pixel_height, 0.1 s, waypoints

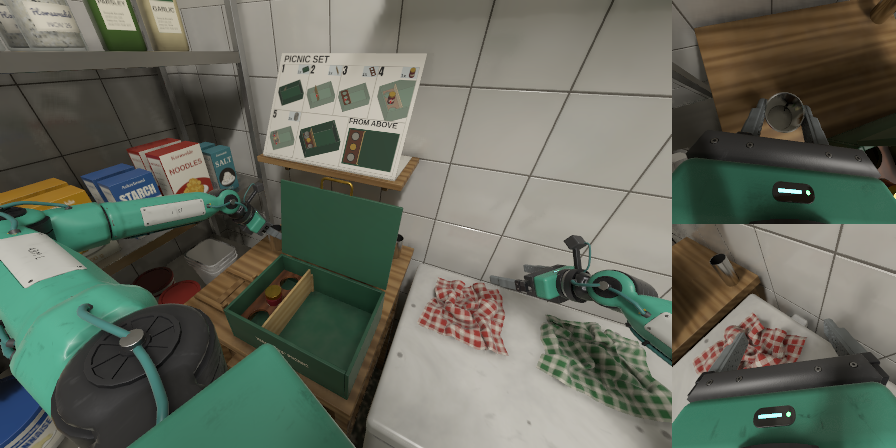R 467 485 468, -28 57 77, 94 0 34, 110. L -204 500 679, 51 77 38, 60 0 -80, 48. Base. Head 46 34. Camera 609, 0 57 82, 100 0 0

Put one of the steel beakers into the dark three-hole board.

R512273125 L265233124500496500496 B500500500 E499500
